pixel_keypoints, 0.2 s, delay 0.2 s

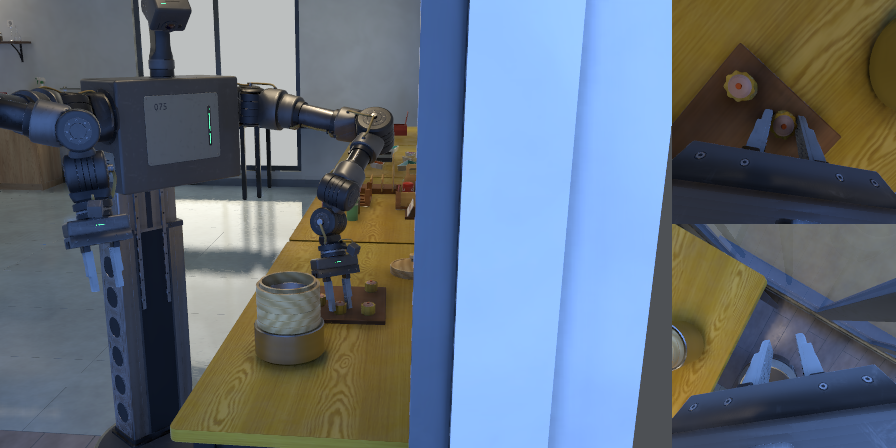R -422 109 1235, 18 98 0, -81 15 -57, 34. L 11 200 1652, 14 99 -3, -91 11 -41, 33. Camera 1382, 0 -97 -25

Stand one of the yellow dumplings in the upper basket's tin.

R260491500286582500257591500 L497544499496619500512614498
